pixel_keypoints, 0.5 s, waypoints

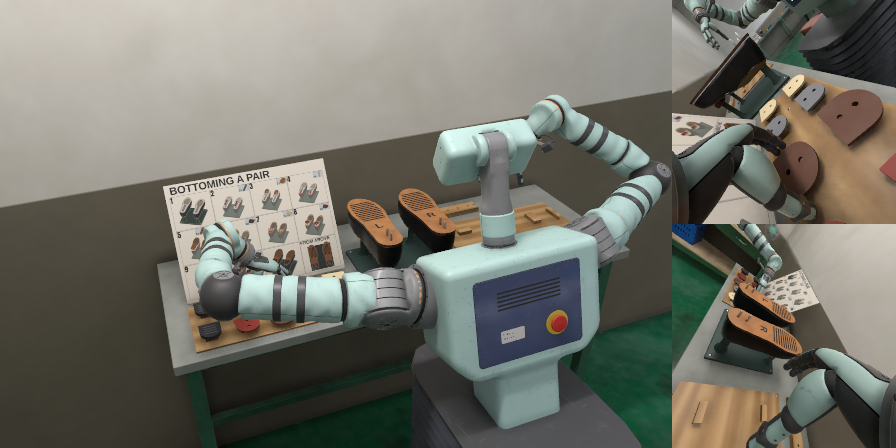R 420 -114 1508, 4 86 51, -96 -10 24, 81, tips 12 -10 103, 18 88 104, 3 89 105. L -165 169 1483, 4 86 51, -93 22 -30, 72, tips 13 3 104, 18 -82 105, 4 -81 105. Base. Camera 913, -4 -86 -51

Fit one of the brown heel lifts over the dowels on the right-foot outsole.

R667367500t500500500m500500500 L429539500419605502448593499t500493500i500509500m500507500 B500500500
